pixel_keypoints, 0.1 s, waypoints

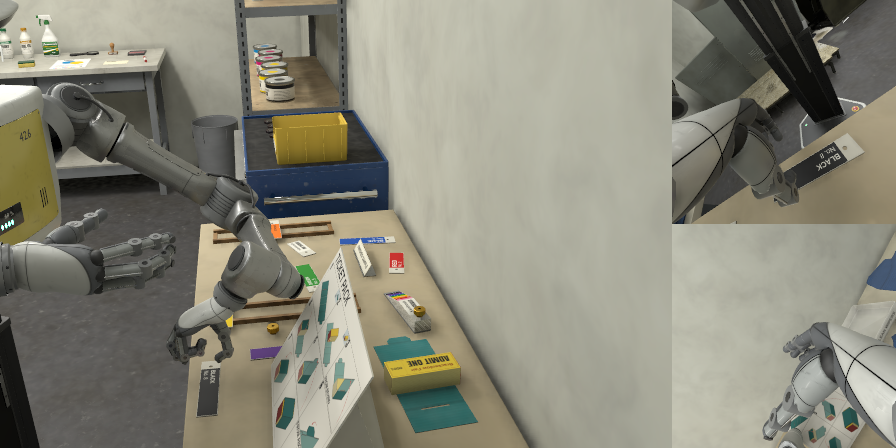R -270 6 926, 54 -40 74, 84 37 -41, 104, tips 9 -10 133, 25 112 135, 7 113 135, -11 113 131. L -260 264 1364, 1 92 39, 99 -5 11, 31, tips 14 -17 123, 16 -82 124, 7 -47 80, -11 -43 72. Base. Camera 856, -2 -92 -40

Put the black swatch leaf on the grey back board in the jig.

R220565501263480501330530501 L360625502377704501353706502t501499498i500500500m500500500r500500500 B500500499
